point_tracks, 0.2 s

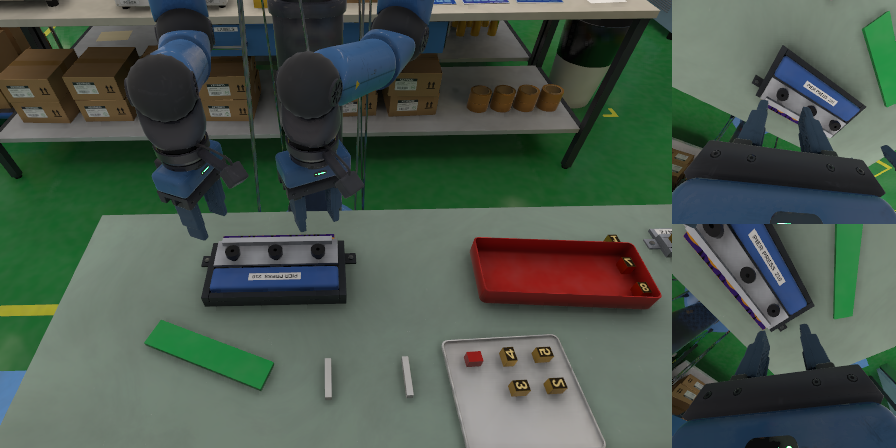R -200 -8 648, 0 67 74, -37 69 -62, 44. L -30 -13 655, 1 67 74, -92 30 -26, 44. Base. Camera 631, 0 -67 -74
0: (185.9, 157.5, 0.559)
1: (217.8, 204.3, 0.668)
2: (194.8, 232.6, 0.628)
10: (312.1, 154.2, 0.566)
11: (296.5, 220.7, 0.647)
12: (334.6, 208.8, 0.664)
base: (0.000, 0.000, 0.000)

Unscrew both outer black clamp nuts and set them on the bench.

0: (191.6, 157.1, 0.565)
1: (222.2, 203.8, 0.674)
2: (199.6, 231.7, 0.634)
10: (310.6, 154.6, 0.567)
11: (295.1, 221.1, 0.647)
12: (333.1, 209.1, 0.664)
